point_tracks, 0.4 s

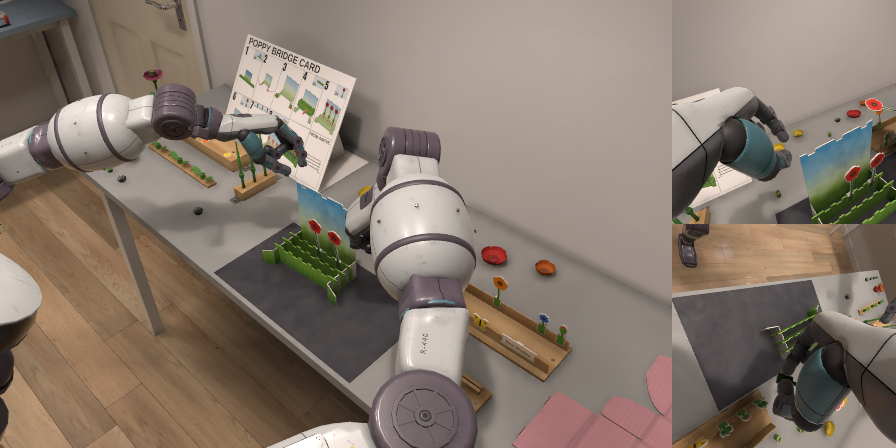R 101 47 1149, 42 57 71, -89 11 44, 1, tips 24 42 133, 27 71 135, 9 55 79. L -108 -115 1273, 48 75 45, -75 62 -24, 0, tips 24 -59 149, 30 -96 155, 8 -54 93. Base. Camera 922, -4 -77 -64
0: (363.7, 210.9, 1.064)
1: (393.1, 247.2, 1.144)
2: (383.0, 248.2, 1.153)
3: (0.024, 0.042, 0.133)
4: (0.027, 0.071, 0.135)
5: (0.009, 0.055, 0.079)
10: (253.2, 121.1, 1.218)
11: (280.2, 171.1, 1.270)
12: (287.4, 165.4, 1.275)
13: (0.024, -0.059, 0.149)
14: (0.030, -0.096, 0.155)
15: (0.008, -0.054, 0.093)
base: (0.000, 0.000, 0.000)

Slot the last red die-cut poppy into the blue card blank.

0: (361.7, 209.0, 1.029)
1: (399.1, 231.5, 1.116)
2: (389.5, 234.3, 1.125)
3: (0.025, 0.047, 0.131)
4: (0.028, 0.067, 0.134)
5: (0.009, 0.056, 0.080)
10: (269.1, 116.7, 1.175)
11: (300.6, 168.8, 1.212)
12: (306.8, 162.9, 1.222)
13: (0.024, -0.060, 0.149)
14: (0.030, -0.095, 0.155)
